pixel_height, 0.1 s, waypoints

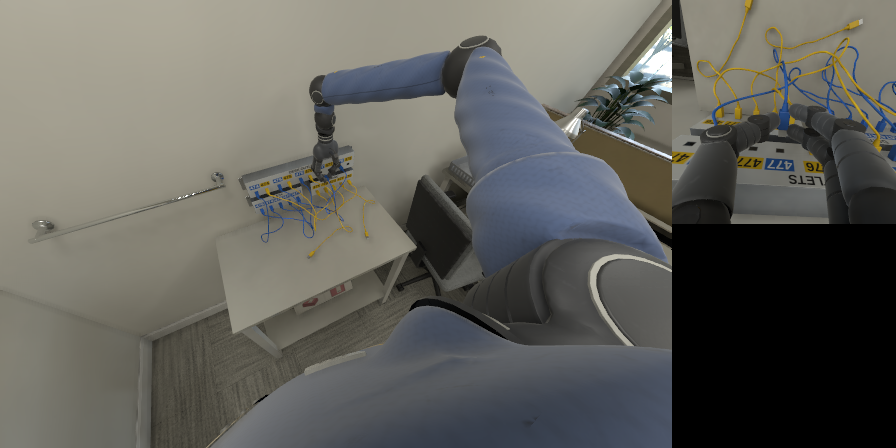R -45 660 811, -2 100 -1, -88 -2 -48, 9, tips 0 -16 176, 15 16 178, -15 15 177. Base. Head -27 51. Camera 925, 0 78 62, 100 0 0

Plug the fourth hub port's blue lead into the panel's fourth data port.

R324174251501500500491t500516493i500487495m500488496 B500500500
